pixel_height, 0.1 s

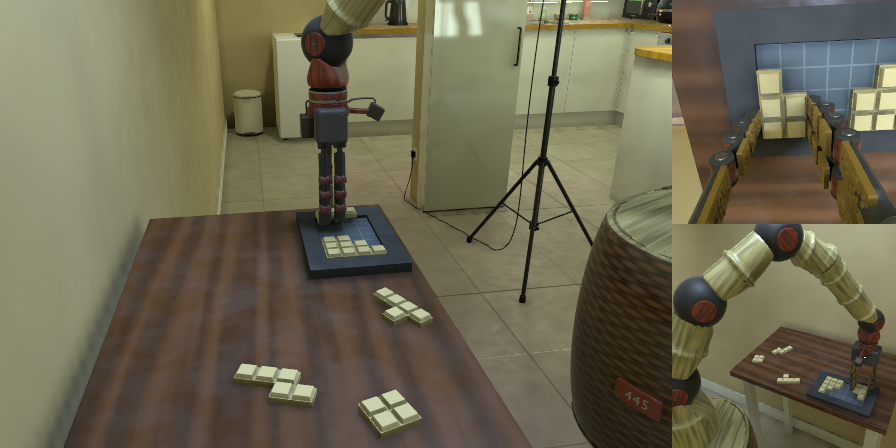R -14 365 953, 0 100 0, 15 0 -99, 46. Camera 414, 0 39 92, 100 1 0

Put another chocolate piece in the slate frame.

R329207045500500500492
